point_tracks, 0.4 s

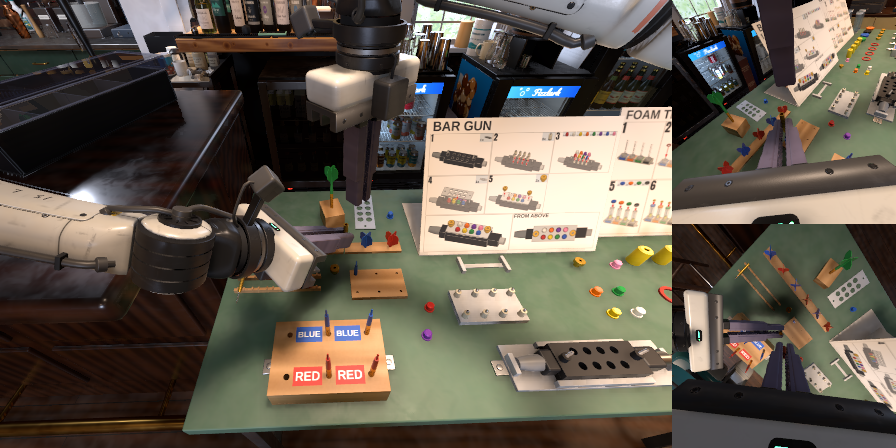R 32 -45 396, 0 73 69, 74 -46 49, 6. L 10 23 457, 62 -1 79, 68 50 -53, 7. Base. Camera 1351, 0 -72 -69
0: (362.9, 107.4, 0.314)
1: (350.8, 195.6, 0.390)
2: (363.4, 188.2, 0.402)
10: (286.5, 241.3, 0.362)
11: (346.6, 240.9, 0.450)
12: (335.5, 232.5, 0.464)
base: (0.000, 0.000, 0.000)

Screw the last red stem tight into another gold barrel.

0: (350.6, 108.0, 0.315)
1: (342.1, 194.8, 0.392)
2: (352.2, 189.1, 0.402)
10: (286.8, 241.7, 0.363)
11: (347.2, 238.5, 0.450)
12: (338.9, 232.0, 0.460)
